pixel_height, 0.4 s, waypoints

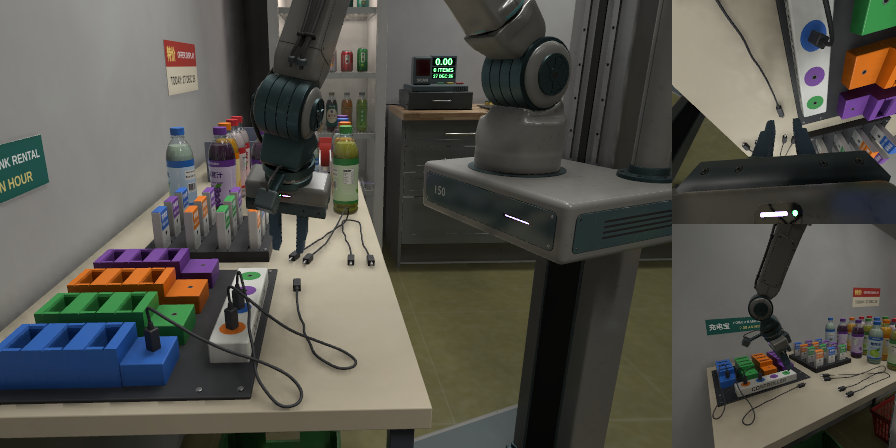R -72 254 717, -6 92 40, -99 -11 11, 25. Base. Camera 357, 0 30 95, 100 0 0

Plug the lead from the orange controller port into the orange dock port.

R294272044553483487500 B500500500
